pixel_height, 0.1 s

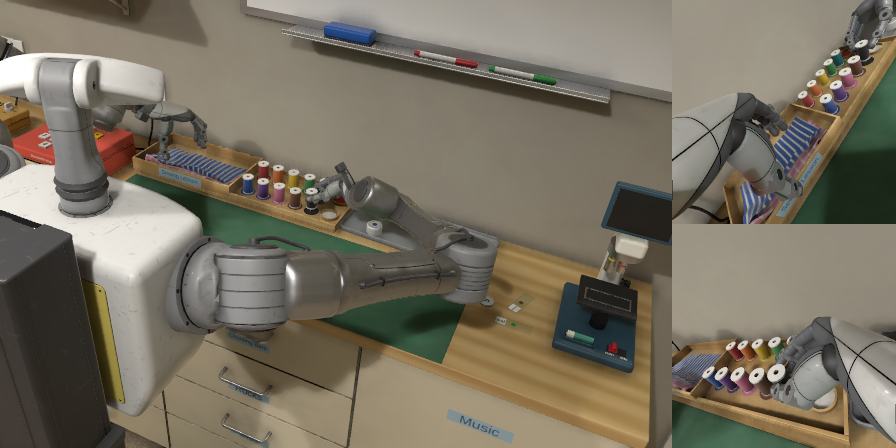R 2 790 1285, -78 55 29, 37 3 93, 23, tips 15 30 134, 24 69 135, 7 70 135, -11 64 131. L -324 733 1368, 11 99 9, -78 14 -61, 77, tips 11 -4 134, 25 -97 135, 6 -98 135, -12 -98 131. Base. Camera 851, 4 56 83, 100 -7 0

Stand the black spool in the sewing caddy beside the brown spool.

R313195055500500500484t501509498i500494498m500497499 L184148118500500500499t500499499i500500500m500500500r500500500 B500500500
